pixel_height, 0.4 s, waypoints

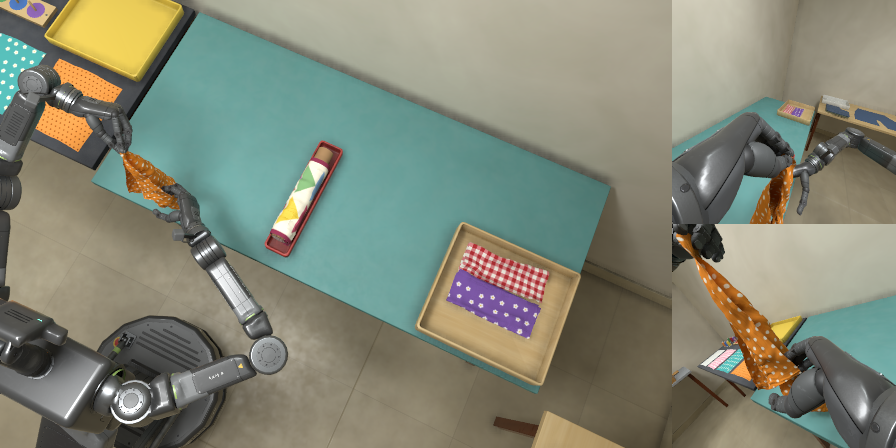R -469 1423 475, -88 37 28, 25 -11 96, 43, tips 15 18 124, 21 76 126, 4 76 125, -12 76 122, -28 78 110. L -497 1190 531, 33 63 -70, -94 21 -26, 0, tips 13 -41 124, 21 -49 125, 3 -49 127, -13 -47 122, -28 -49 109. Base. Camera 1626, 1 96 28, 100 -1 0

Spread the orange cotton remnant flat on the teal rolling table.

R161200203499495501493t500504500i500497500m500498500r500495500l500497500 L120147437t503486495i500508496m501506497r500500500l500500500 B500500500
